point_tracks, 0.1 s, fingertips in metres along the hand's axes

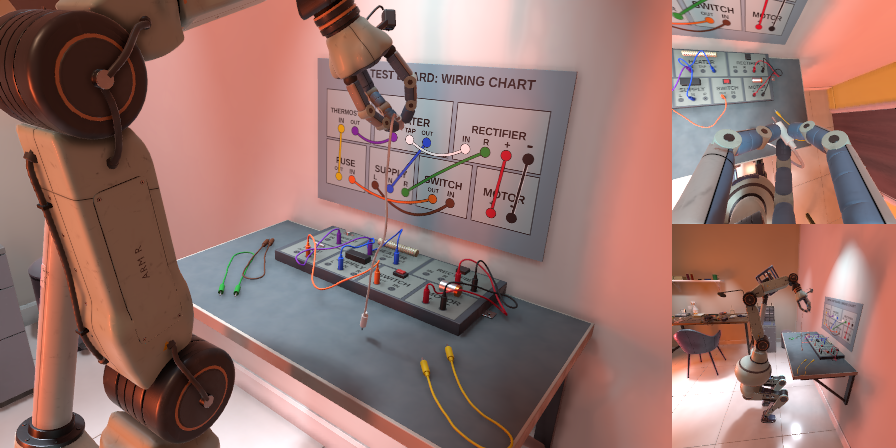R 88 -156 720, 53 75 40, 27 30 -92, 9, tips 0 -13 145, 12 6 146, -10 5 146. Base. Camera 505, 1 -93 -36
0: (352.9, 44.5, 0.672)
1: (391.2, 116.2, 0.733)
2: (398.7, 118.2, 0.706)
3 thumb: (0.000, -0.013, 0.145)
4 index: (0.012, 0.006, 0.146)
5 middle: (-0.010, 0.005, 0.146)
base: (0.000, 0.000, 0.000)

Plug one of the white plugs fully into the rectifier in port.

0: (330.7, 67.5, 0.690)
1: (365.7, 137.6, 0.752)
2: (372.5, 138.4, 0.735)
3 thumb: (0.000, -0.011, 0.144)
4 index: (-0.002, 0.002, 0.139)
5 middle: (0.003, 0.004, 0.140)
